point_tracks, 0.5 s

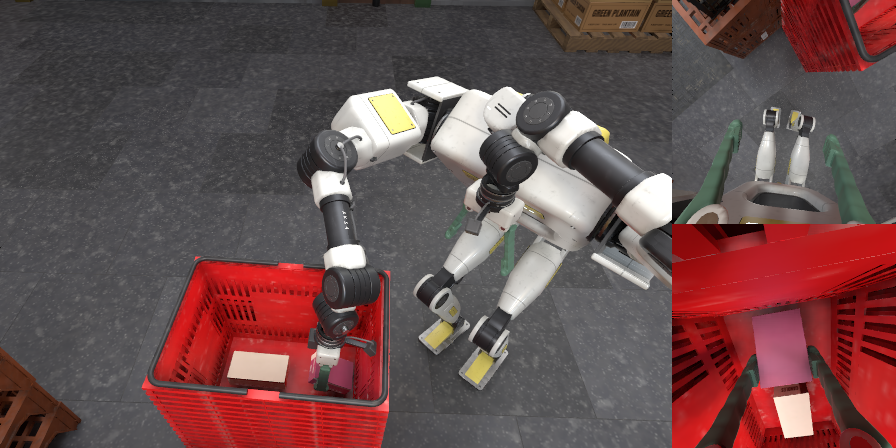R -30 343 1035, -11 68 72, -9 71 -69, 69. L 302 54 924, 4 67 74, -68 -52 51, 124. Camera 1669, 0 -70 -72
0: (327.7, 343.0, 0.948)
1: (324.6, 350.3, 1.065)
2: (320.4, 385.8, 1.004)
10: (489.9, 209.4, 0.835)
11: (449.6, 230.4, 0.961)
12: (507.3, 268.0, 0.888)

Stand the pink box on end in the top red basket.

0: (341.5, 337.5, 0.926)
1: (338.1, 346.0, 1.043)
2: (334.6, 381.6, 0.982)
10: (490.1, 209.4, 0.835)
11: (449.8, 230.5, 0.961)
12: (507.4, 268.1, 0.888)
